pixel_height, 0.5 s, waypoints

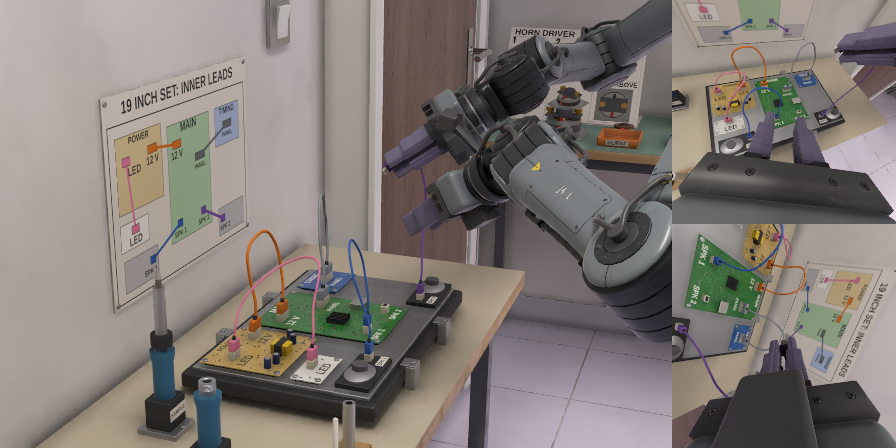R 91 368 1459, -83 56 2, -53 -78 -32, 12. L 117 406 1294, -53 59 61, 75 0 66, 29. Base. Camera 645, 0 30 95, 100 0 0

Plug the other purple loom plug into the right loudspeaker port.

R409209207555471479488 L401230251502515502500 B500500500
